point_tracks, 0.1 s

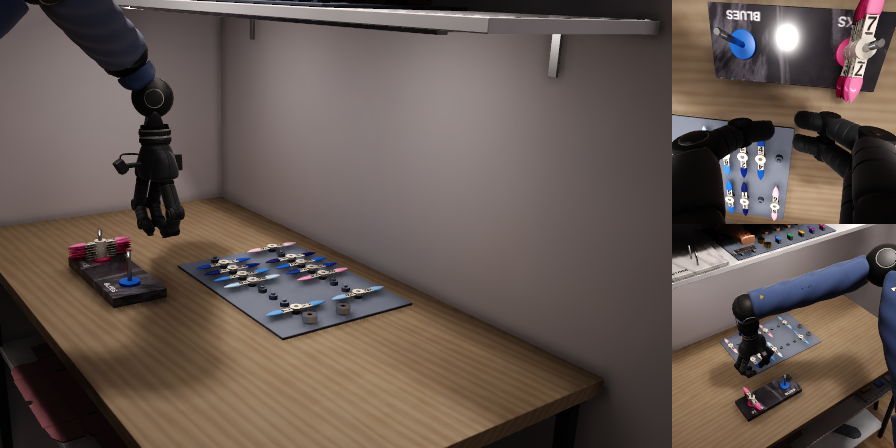R -340 20 1460, 1 98 22, -60 -17 78, 21, tips 0 -22 159, 15 21 160, -15 21 160. Base. Camera 534, 3 -96 -29
0: (156.6, 172.3, 1.434)
1: (165.1, 235.2, 1.444)
2: (156.2, 231.4, 1.476)
3: (0.000, -0.022, 0.159)
4: (0.015, 0.021, 0.160)
5: (-0.015, 0.021, 0.160)
base: (0.000, 0.000, 0.000)

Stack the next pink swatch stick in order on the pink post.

0: (184.3, 181.7, 1.435)
1: (192.7, 244.4, 1.447)
2: (183.5, 240.4, 1.479)
